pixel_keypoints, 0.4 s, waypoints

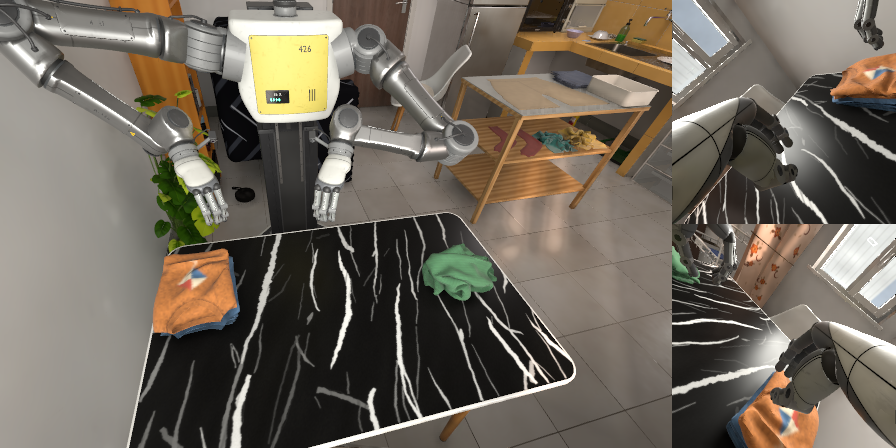R -297 -24 789, 9 84 53, 59 38 -71, 24, tips 15 31 134, 25 71 136, 6 71 135, -11 71 131. L -31 -31 819, -8 84 53, 22 -51 83, 25, tips 15 -30 134, 25 -71 135, 7 -71 135, -11 -71 131. Base. Camera 1461, 4 -74 -67

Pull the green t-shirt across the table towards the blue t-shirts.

R370418497382479500388490494t500500500m500500500r500500500 L506415497504472503499486496t500500500i500499499m500499500r500500500 B500500500
